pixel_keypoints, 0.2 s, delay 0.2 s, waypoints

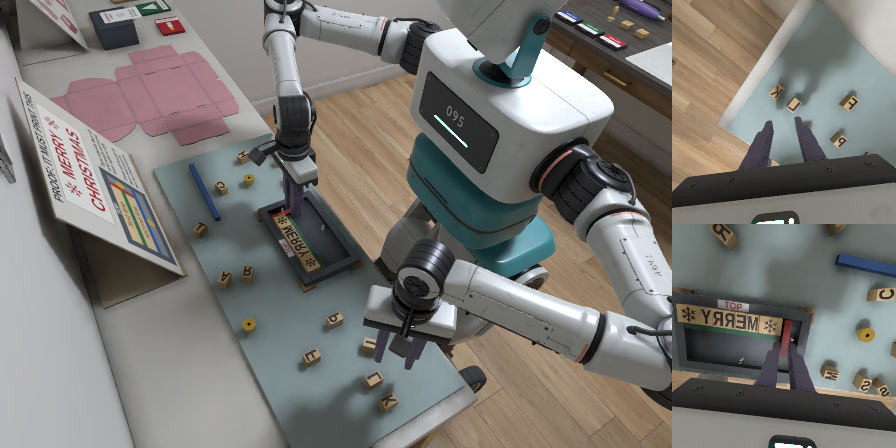R -96 -37 1071, -6 65 76, -51 -67 54, 16. L 100 227 808, -7 65 75, -97 -21 10, 40. Base. Camera 1626, 7 -65 -75

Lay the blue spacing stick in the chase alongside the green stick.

R453399481457470480448450484 L569645499540691499574703500 B500500500
